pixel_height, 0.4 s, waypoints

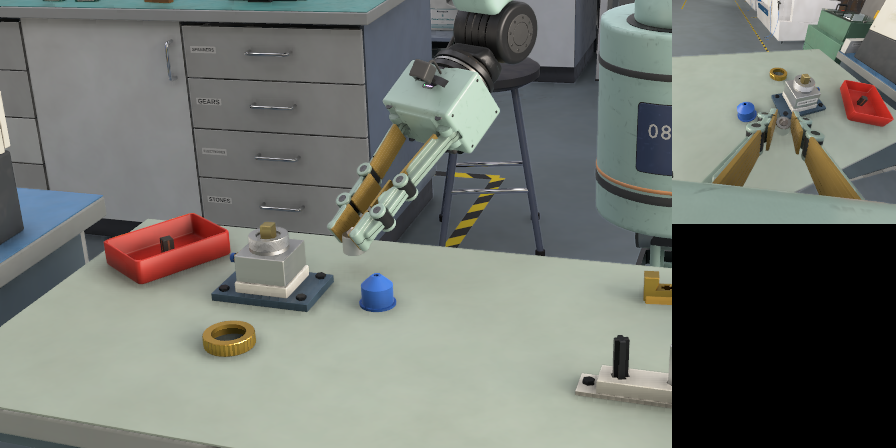R -9 544 1319, -60 58 -55, -67 0 74, 28. Camera 608, -2 38 92, 100 6 0

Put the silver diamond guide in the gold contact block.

R332170141504501495494
